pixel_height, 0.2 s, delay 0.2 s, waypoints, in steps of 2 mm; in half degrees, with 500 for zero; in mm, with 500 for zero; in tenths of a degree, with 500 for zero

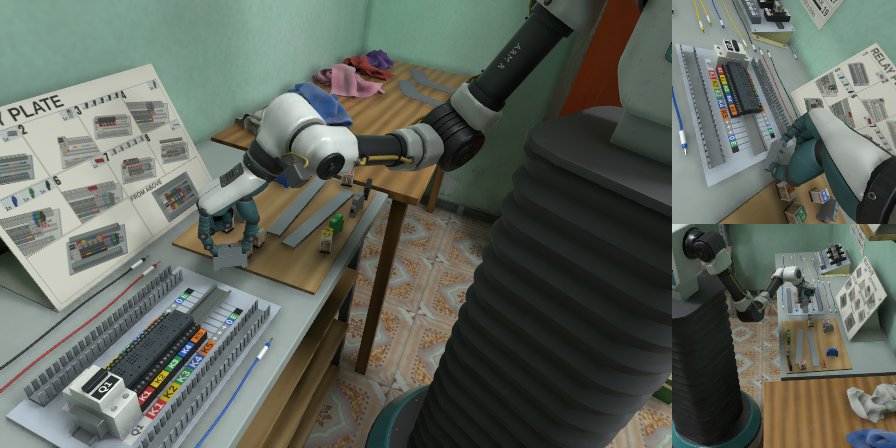R -126 439 539, 1 100 0, -95 1 -31, 21, tips 15 20 124, 15 67 125, 6 45 63, -10 42 56, -22 42 51. Base. Camera 1322, 6 57 82, 99 -11 0

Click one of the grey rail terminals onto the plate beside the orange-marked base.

R207261440501537500486t501518496i503482495m500500500r500500500l501499500 B500500500
